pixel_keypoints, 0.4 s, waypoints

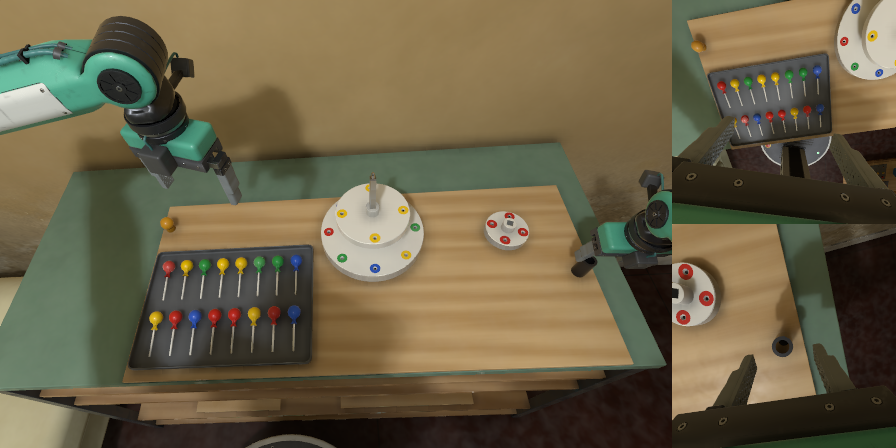R 504 59 721, 8 34 94, 100 0 -9, 65. L -208 -56 579, 6 55 83, 95 23 -22, 110. Base. Camera 763, -7 -55 -83

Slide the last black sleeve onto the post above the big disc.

R790526555735554545768554548 L329354500401457500327431500 B500500500
